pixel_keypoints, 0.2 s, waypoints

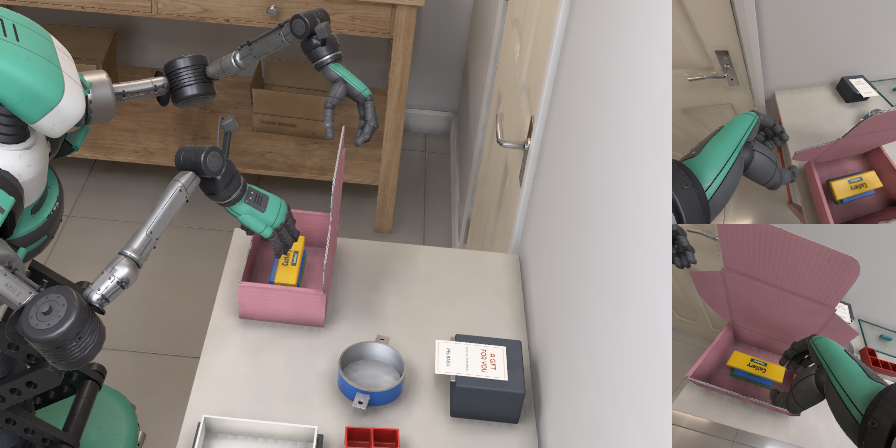R -120 16 1730, -7 53 84, 97 22 -6, 40, tips 15 20 124, 21 74 125, 4 75 125, -13 75 122, -28 77 109. L 18 -164 1882, -19 98 0, -97 -19 -13, 40, tips 15 -19 124, 21 -75 125, 4 -74 125, -13 -75 122, -28 -77 109. Base. Camera 2095, 6 -79 -61

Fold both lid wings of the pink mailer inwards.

R431454500414508500446518500t500500500i500500500m500499500r500500500l500501500 L527279492499368486533379488t500500500i500500500m500500500r500500500l500500500 B500500500
